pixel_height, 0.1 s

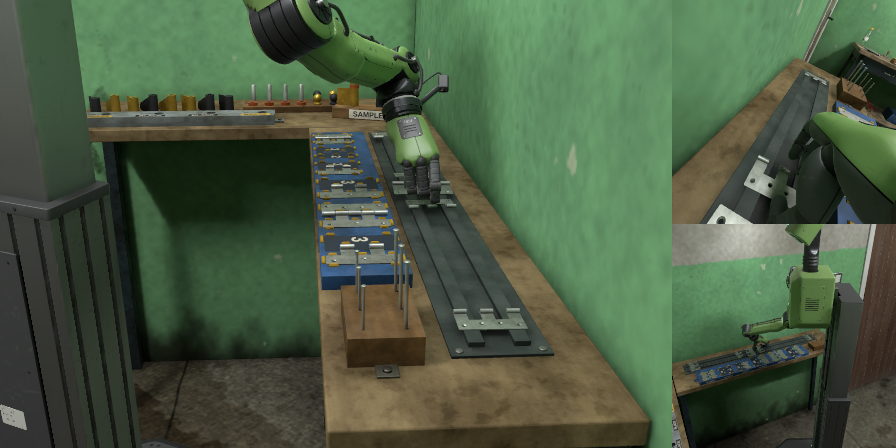R 153 385 1071, 19 98 1, 7 0 -100, 30, tips 16 16 107, 16 78 107, 7 44 74, -10 41 66. Base. Camera 406, 0 37 93, 100 0 0

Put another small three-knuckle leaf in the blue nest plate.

R429203012500500502499t500500500i500500500m500500500r500500500 B500500500
